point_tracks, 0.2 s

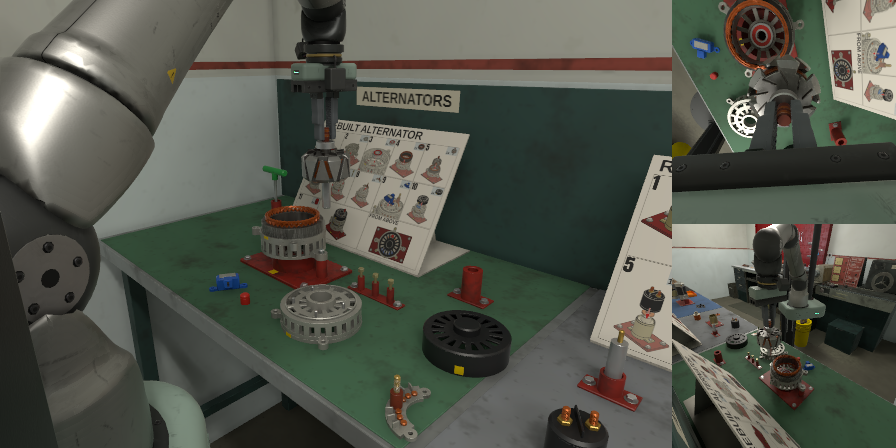R -20 -167 869, 1 95 32, 83 -19 53, 14. Base. Camera 404, -1 -95 -32
0: (323.2, 62.7, 0.831)
1: (316.3, 132.7, 0.860)
2: (331.8, 131.1, 0.878)
base: (0.000, 0.000, 0.000)

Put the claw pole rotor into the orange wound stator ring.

0: (298.7, 57.1, 0.843)
1: (296.1, 125.9, 0.877)
2: (305.4, 125.0, 0.888)
